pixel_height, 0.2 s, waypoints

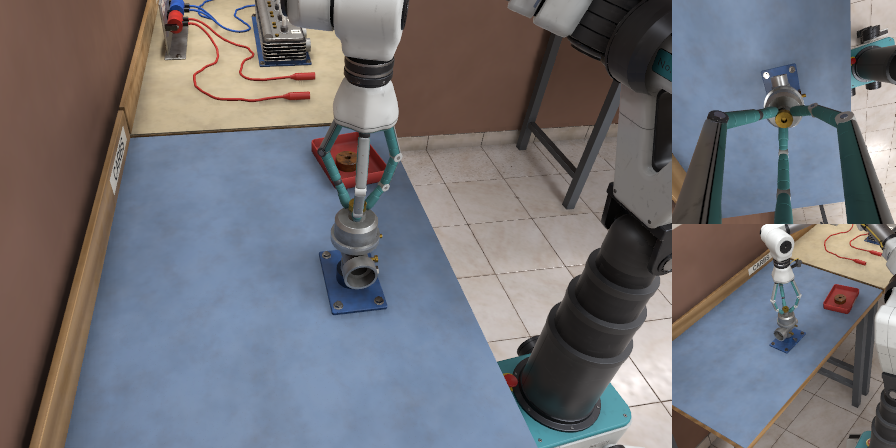R 50 486 602, 0 100 0, 85 0 -53, 21, tips 0 -16 199, 15 8 199, -15 8 199. Camera 647, 3 66 75, 100 -4 0

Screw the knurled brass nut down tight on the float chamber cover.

R357204161500574501486t500510497i484495495m514493495
